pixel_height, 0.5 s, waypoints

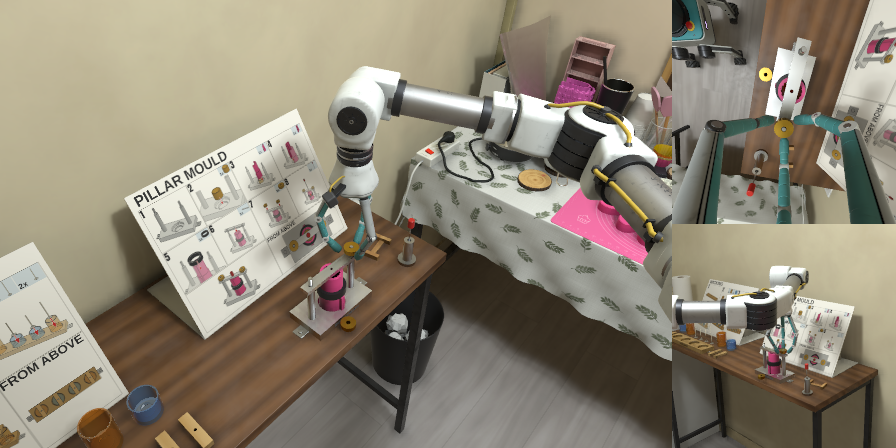R 30 671 710, -1 100 0, -51 0 86, 35, tips 0 -24 200, 21 12 199, -21 12 200. Base. Camera 798, 0 65 76, 100 0 0

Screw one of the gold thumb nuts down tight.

R350246127500440500499t500500500i500500500m499500500 B500500500
